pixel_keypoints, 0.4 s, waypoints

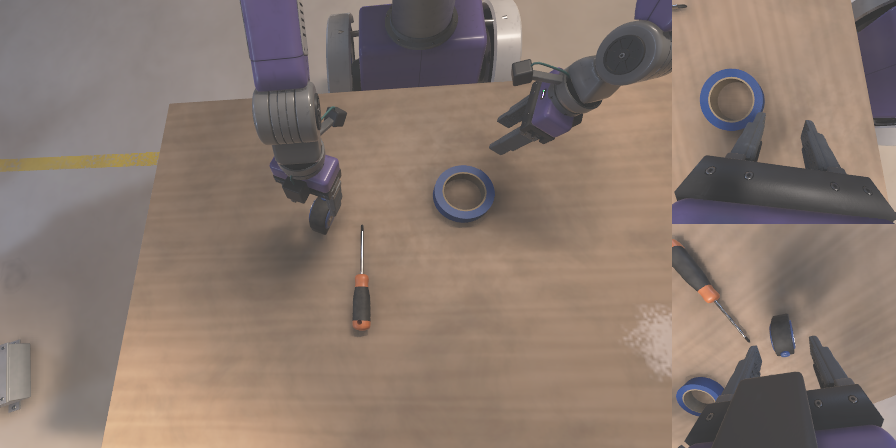R -37 -43 610, 9 39 92, -91 -33 23, 68. L 304 -163 615, -27 19 94, 37 -88 28, 50. Camera 1122, -12 -30 -95

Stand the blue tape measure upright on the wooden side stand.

R476443629507494612467473608 L725311500
